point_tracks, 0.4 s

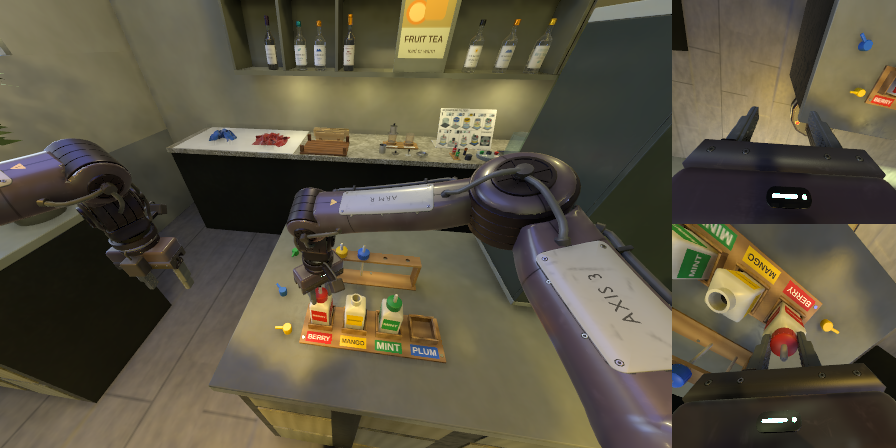R -40 186 588, 0 78 63, -83 36 -44, 36. L -378 133 511, 0 78 63, 100 0 0, 72. Base. Camera 646, 0 -78 -63
0: (317.4, 263.5, 0.513)
1: (328.7, 288.6, 0.601)
2: (310.5, 299.1, 0.576)
10: (140.4, 243.5, 0.435)
11: (189.3, 281.4, 0.511)
12: (149.1, 281.6, 0.510)
base: (0.000, 0.000, 0.000)

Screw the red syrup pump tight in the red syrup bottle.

0: (317.1, 263.1, 0.513)
1: (328.5, 290.9, 0.595)
2: (310.1, 296.3, 0.582)
10: (140.2, 243.7, 0.435)
11: (189.1, 281.5, 0.511)
12: (148.8, 281.8, 0.510)
